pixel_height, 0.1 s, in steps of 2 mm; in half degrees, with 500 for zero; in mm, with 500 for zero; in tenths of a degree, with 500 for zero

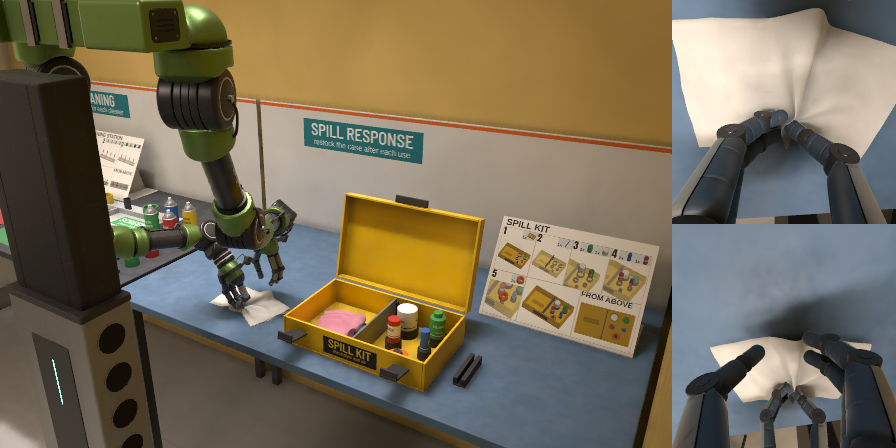R -224 852 1665, -1 100 -1, 75 0 -66, 42, tips 0 -30 146, 12 29 147, -12 29 147. L -301 895 1578, 13 98 16, 75 0 -66, 0, tips 0 9 145, 12 -4 146, -12 -7 145. Base. Camera 1736, 0 38 93, 100 1 0

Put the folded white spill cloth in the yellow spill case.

R263280438499500501500t500500500i500500500m500500500 L239302421509500492500t500480489i500516492m500513494 B500500500
